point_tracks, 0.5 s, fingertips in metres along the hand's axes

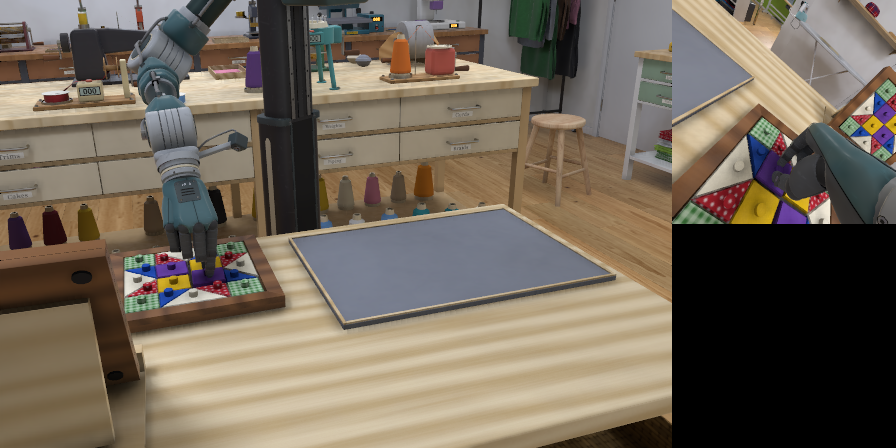R -199 66 986, 5 94 35, 36 31 -88, 2, tips 16 34 124, 16 56 126, 6 45 63, -10 43 56, -22 42 51. Base. Camera 458, -2 -93 -36
0: (196.9, 191.6, 0.943)
1: (205.2, 262.8, 0.995)
2: (207.8, 268.0, 0.976)
3 thumb: (0.016, 0.034, 0.124)
4 index: (0.016, 0.056, 0.126)
5 middle: (0.006, 0.045, 0.063)
6 ring: (-0.010, 0.043, 0.056)
7 little: (-0.022, 0.042, 0.051)
base: (0.000, 0.000, 0.000)

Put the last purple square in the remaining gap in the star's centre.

0: (197.5, 195.4, 0.944)
1: (205.8, 266.6, 0.995)
2: (208.2, 271.4, 0.978)
3 thumb: (0.016, 0.042, 0.122)
4 index: (0.017, 0.049, 0.124)
6 ring: (-0.011, 0.043, 0.056)
7 little: (-0.021, 0.042, 0.051)
